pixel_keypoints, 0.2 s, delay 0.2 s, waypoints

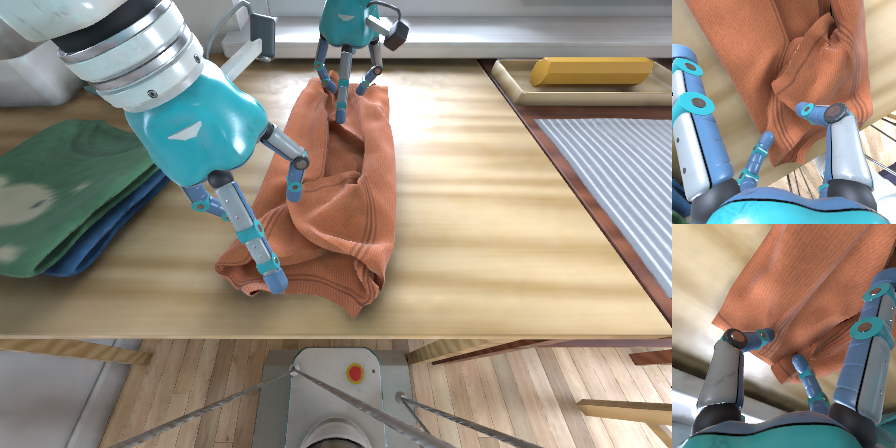R 18 -237 415, -1 47 88, -99 -11 5, 33, tips 0 -23 123, 96 0 109, 0 23 124, -96 0 109. L -70 -22 246, 25 49 84, 93 -37 -6, 38, tips 0 26 123, 96 0 109, 0 -26 123, -92 0 113. Base. Head 0 56. Camera 239, 0 -56 -83

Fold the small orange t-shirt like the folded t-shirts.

R515135437525279454496275454t500500500i500500500m500499500r499500499 L296229365447421418388458423t500501500i500500500m500499500r496500496 B500500500 E500498
